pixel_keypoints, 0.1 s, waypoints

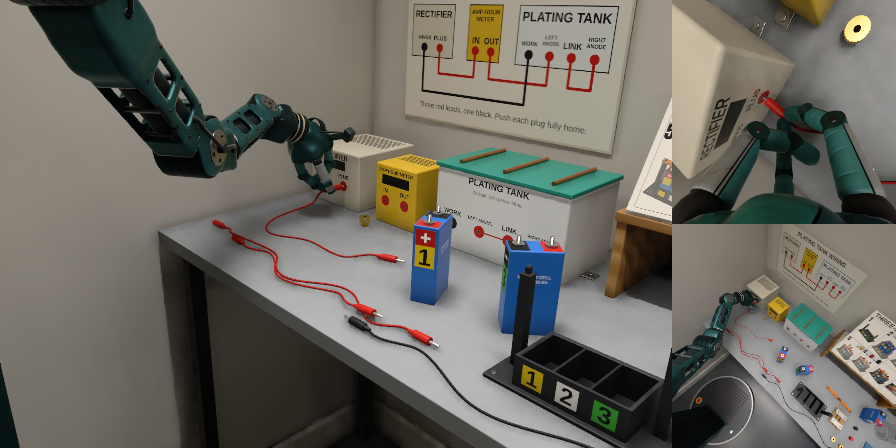R -15 -80 1288, 35 72 60, -66 64 -38, 16, tips 0 29 107, 8 5 149, -9 5 149. Base. Camera 437, 0 -94 -35

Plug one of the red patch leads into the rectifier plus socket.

R471376500499433501486451499t500500499i482490486m517490486 B501500500
